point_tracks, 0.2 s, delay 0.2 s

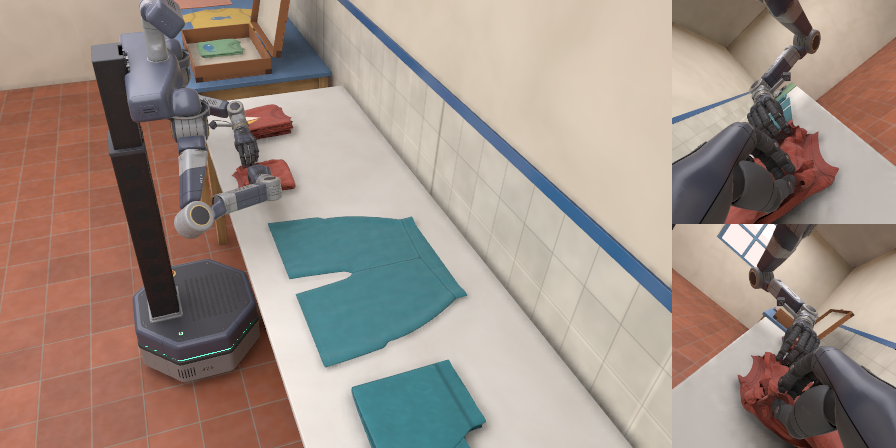R -296 -139 2096, -18 36 92, -31 -91 29, 0, tips 17 43 122, 21 57 125, 4 57 124, -12 54 122, -27 55 110. L -345 -226 2209, 16 98 13, -25 -9 96, 0, tips 17 -43 123, 21 -57 126, 4 -56 124, -13 -52 122, -28 -54 109. Base. Camera 1226, 1 -79 -62
0: (254.7, 169.6, 1.986)
1: (253.5, 186.8, 2.093)
2: (252.1, 181.8, 2.099)
3: (0.017, 0.043, 0.122)
4: (0.021, 0.057, 0.125)
5: (0.004, 0.057, 0.124)
6: (-0.012, 0.054, 0.122)
7: (-0.027, 0.055, 0.110)
10: (238.3, 131.8, 2.193)
11: (243.8, 163.4, 2.218)
12: (244.3, 163.4, 2.199)
13: (0.017, -0.043, 0.123)
14: (0.021, -0.057, 0.126)
15: (0.004, -0.056, 0.124)
16: (-0.013, -0.052, 0.122)
17: (-0.028, -0.054, 0.109)
base: (0.000, 0.000, 0.000)

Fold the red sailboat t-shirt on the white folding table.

0: (255.0, 169.4, 1.983)
1: (253.8, 186.6, 2.090)
2: (252.3, 181.6, 2.096)
3: (0.017, 0.048, 0.121)
4: (0.020, 0.052, 0.124)
5: (0.004, 0.055, 0.124)
7: (-0.027, 0.057, 0.110)
10: (238.1, 131.0, 2.193)
11: (243.6, 162.7, 2.219)
12: (244.2, 162.6, 2.199)
13: (0.016, -0.041, 0.124)
14: (0.020, -0.055, 0.125)
15: (0.004, -0.057, 0.125)
16: (-0.013, -0.057, 0.122)
17: (-0.028, -0.059, 0.109)
